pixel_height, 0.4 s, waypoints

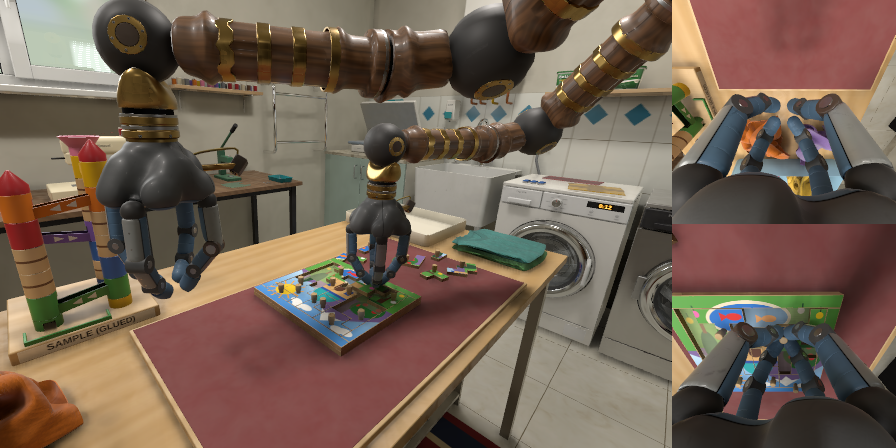R 95 323 645, 0 100 0, -2 0 -100, 7, tips 0 -14 179, 13 0 179, 0 13 179, -14 0 178. L -215 207 395, 0 100 0, 100 0 -1, 22, tips 0 20 179, 21 0 179, 0 -21 179, -21 0 179. Camera 388, 1 30 95, 100 -3 0

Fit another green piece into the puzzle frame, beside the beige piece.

R374277063500500500493t500510494i486500492m500485491r514500492 L171277181500500500499t500500500i501500500m500500500r500500500
